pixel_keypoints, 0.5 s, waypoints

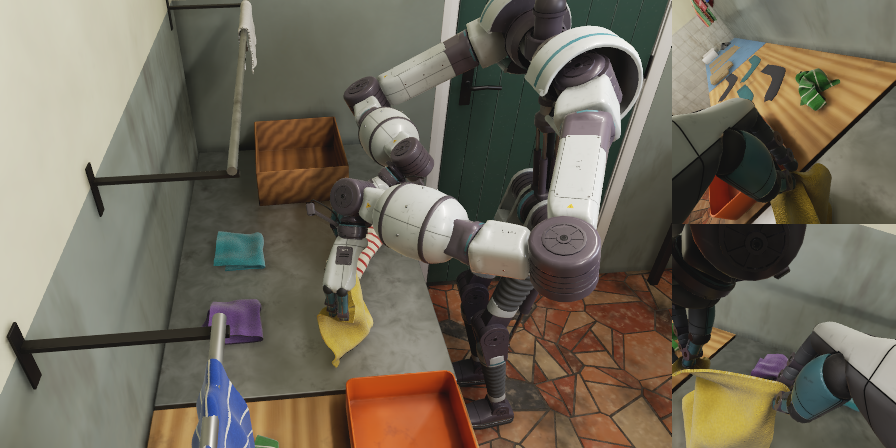R 29 40 1423, -20 93 30, -97 -15 -18, 0, tips 23 47 154, 30 66 155, 6 60 154. L 6 188 1287, 2 80 60, 15 -60 79, 0, tips 21 -44 154, 34 -62 155, 6 -64 154. Base. Camera 1913, -1 -80 -60

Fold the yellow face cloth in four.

R505464518500532517492530517t501524491i499485494m501493496 L484574518486628517485638517t503472490i495518492m500507496 B500500500
